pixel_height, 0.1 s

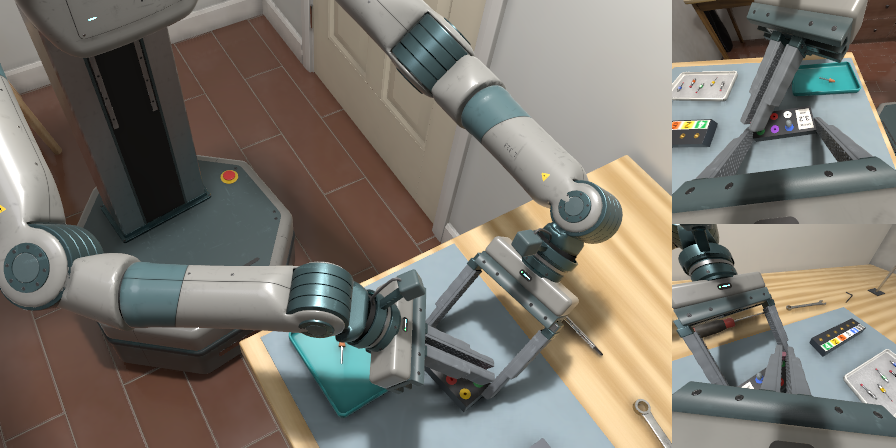R 204 821 350, 82 57 -8, -10 0 -100, 8. L 186 859 385, -55 71 -45, -63 0 78, 111. Camera 881, 1 82 58, 100 -2 0

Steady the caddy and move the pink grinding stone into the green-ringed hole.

R480370059500500500492 L458356019500500500490
